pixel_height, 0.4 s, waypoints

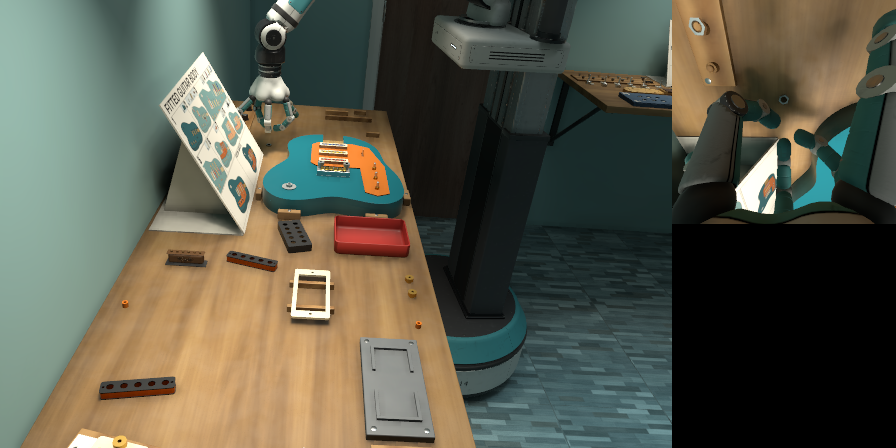R -144 546 1482, 0 100 0, 61 0 -79, 24, tips 0 -20 133, 113 -37 129, 12 16 133, -12 16 133, -113 -36 129. Base. Camera 600, 4 49 87, 100 -7 0

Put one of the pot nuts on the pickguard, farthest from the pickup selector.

R269144001500500500501t500500500i500500501m500500500r499501501l500500500 B500500500
